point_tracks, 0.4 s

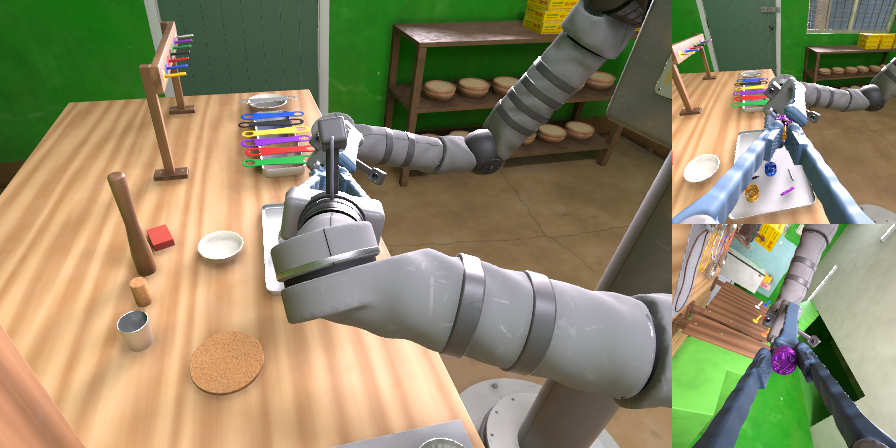R -3 -71 596, 0 38 -92, 68 -67 -28, 28. L -3 -58 564, 1 -39 92, 99 16 6, 3. Camera 1308, 2 -80 -60
0: (333.7, 152.5, 0.707)
1: (321.5, 184.3, 0.603)
2: (345.0, 159.9, 0.589)
10: (331.7, 212.1, 0.453)
11: (341.5, 180.9, 0.565)
12: (324.1, 178.0, 0.563)

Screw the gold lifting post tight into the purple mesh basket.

0: (333.5, 152.4, 0.707)
1: (332.6, 187.4, 0.605)
2: (333.1, 157.4, 0.588)
10: (331.8, 211.5, 0.453)
11: (341.7, 189.6, 0.570)
12: (323.6, 167.8, 0.558)
